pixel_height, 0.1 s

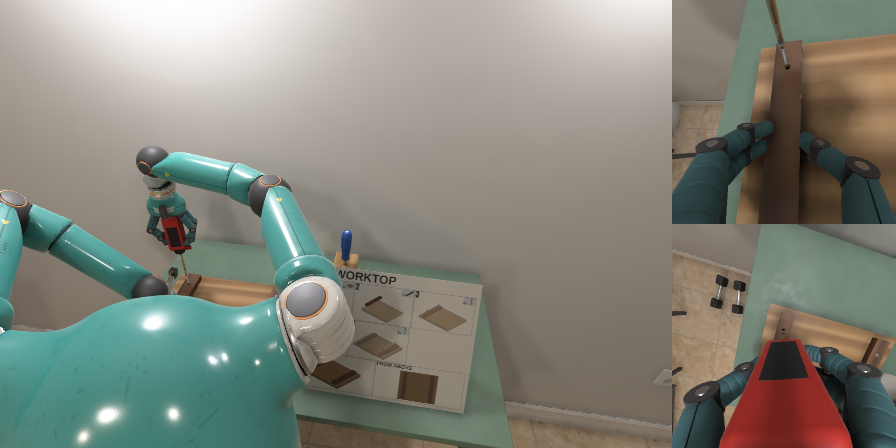R -397 679 829, 1 100 4, 98 -1 18, 35, tips 0 -26 145, 12 26 146, -12 27 146. L -408 846 742, -12 83 55, 97 22 -12, 28, tips 0 23 145, 12 -20 147, -12 -24 146. Base. Camera 886, 2 60 80, 100 -3 0

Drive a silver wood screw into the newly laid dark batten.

R176239203500500500485t500534485i500471490m500473491 L174308035499500500485t500488497i500515495m500512497 B500500500
